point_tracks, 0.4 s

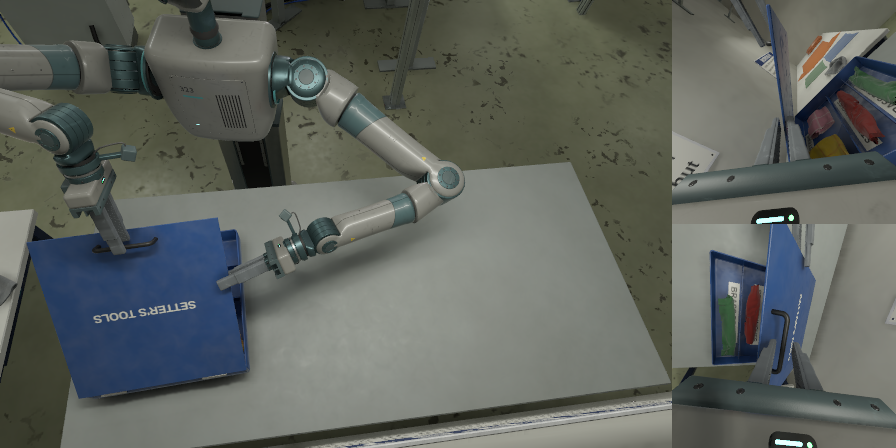R -452 38 861, 4 77 64, 18 62 -76, 30. L -262 134 959, -91 41 -11, -25 -29 93, 13. Base. Camera 2045, 4 -45 -89
0: (95.4, 194.6, 0.785)
1: (121.6, 233.5, 0.880)
2: (116.4, 249.2, 0.843)
10: (270.0, 259.1, 0.972)
11: (222.5, 277.7, 0.974)
12: (222.4, 283.7, 0.943)
base: (0.000, 0.000, 0.000)

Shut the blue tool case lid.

0: (100.1, 201.5, 0.797)
1: (125.0, 239.2, 0.893)
2: (120.2, 254.8, 0.855)
10: (270.6, 259.2, 0.972)
11: (223.0, 278.1, 0.973)
12: (223.0, 284.0, 0.942)
